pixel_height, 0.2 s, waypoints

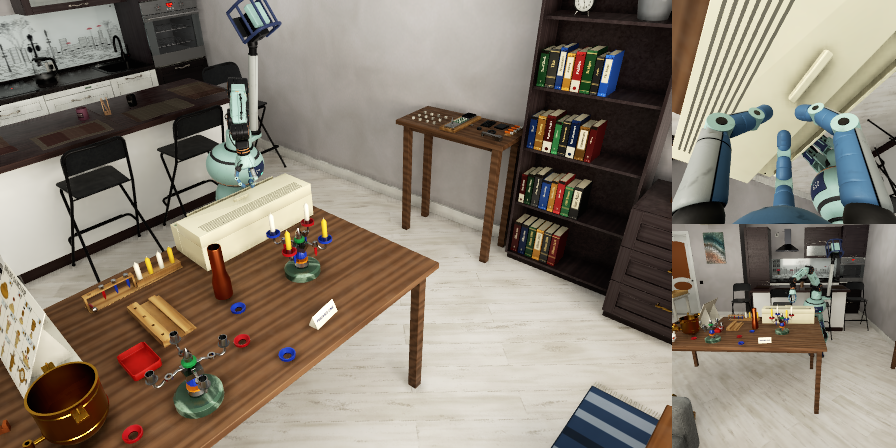R -458 995 2035, 0 100 -1, -77 1 64, 30, tips 0 -23 147, 20 11 147, -20 11 147. Base. Camera 1230, -3 52 85, 100 6 0

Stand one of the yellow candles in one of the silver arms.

R248183234500500500500t500500500i500500500m499500500 B476492466
